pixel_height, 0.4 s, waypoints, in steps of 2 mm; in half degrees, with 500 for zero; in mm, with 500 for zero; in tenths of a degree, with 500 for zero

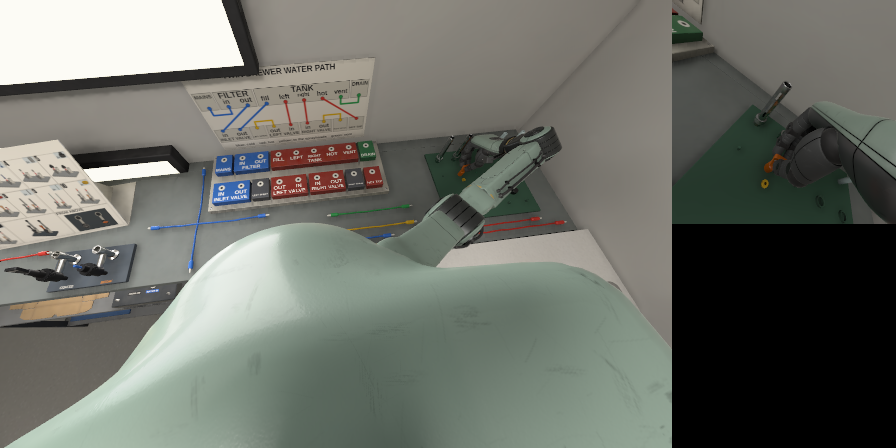R 488 673 540, 0 100 0, -13 0 99, 3, tips 20 44 148, 31 65 149, 8 67 149, -13 50 70. Base. Camera 1641, 0 91 41, 100 0 0

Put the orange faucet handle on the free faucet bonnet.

R470159497500500500497t501514495i499493497m499493497r500501498 B500500500
